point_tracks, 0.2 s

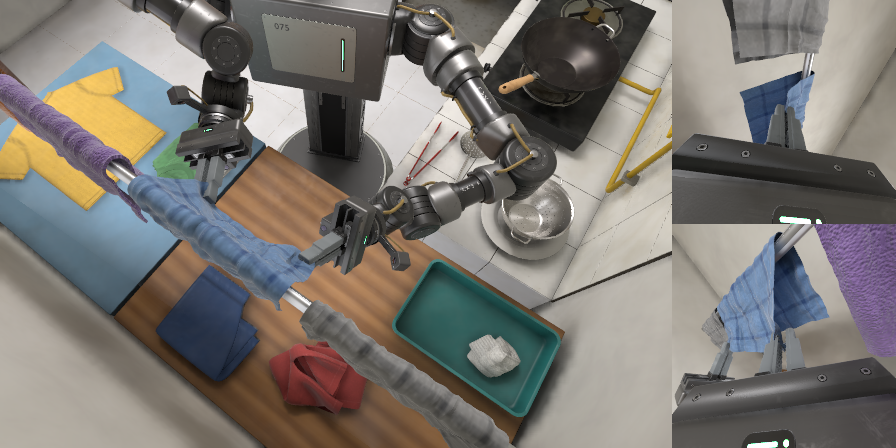R -197 -44 608, -1 88 -48, -95 13 27, 8. L -39 50 560, -61 34 -71, 19 -82 -55, 2. Base. Camera 1751, -1 -38 -93
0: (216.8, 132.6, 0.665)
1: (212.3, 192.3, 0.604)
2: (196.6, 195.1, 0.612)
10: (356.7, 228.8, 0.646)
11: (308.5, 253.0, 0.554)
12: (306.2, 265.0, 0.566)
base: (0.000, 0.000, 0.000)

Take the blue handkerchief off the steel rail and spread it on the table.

0: (220.0, 124.6, 0.661)
1: (215.2, 184.9, 0.602)
2: (201.0, 187.5, 0.609)
10: (361.7, 219.8, 0.639)
11: (312.5, 246.4, 0.551)
12: (310.6, 257.3, 0.563)
